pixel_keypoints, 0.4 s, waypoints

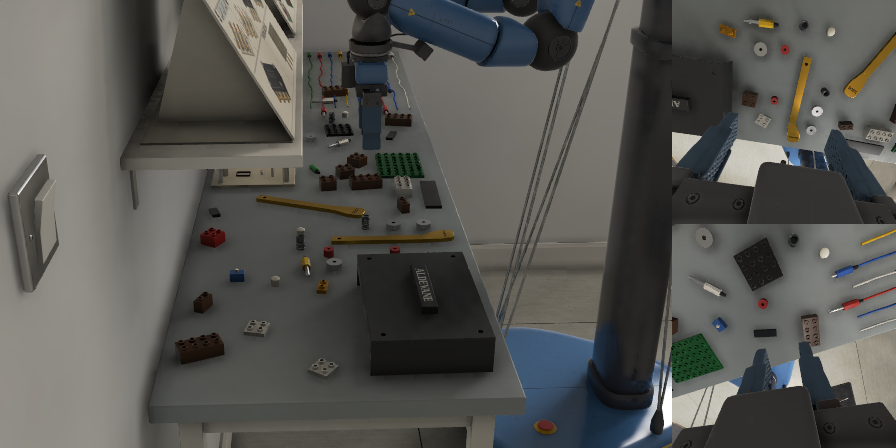R 100 -379 2127, 0 91 42, 14 -42 90, 32. L 55 -153 1521, 1 91 42, -3 -42 91, 94. Base. Camera 1505, -1 -91 -42

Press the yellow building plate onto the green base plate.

R543237519541318519543308518 L533340527 B500500500
